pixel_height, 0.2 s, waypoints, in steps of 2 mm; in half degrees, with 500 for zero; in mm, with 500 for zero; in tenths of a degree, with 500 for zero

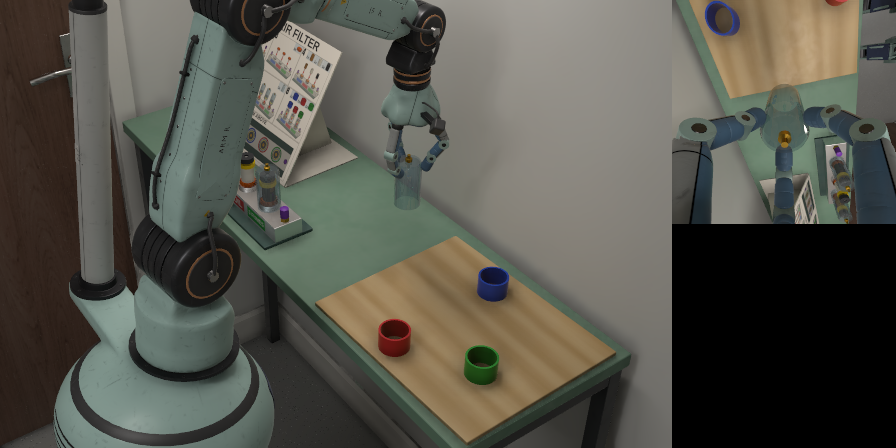R 114 893 1397, 0 100 -1, -99 0 11, 40, tips 0 -27 146, 25 15 146, -24 14 146. Base. Camera 1991, -1 59 81, 100 1 0

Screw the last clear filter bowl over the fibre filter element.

R382151549501472501485t500512495i485491494m515491493 B500500500
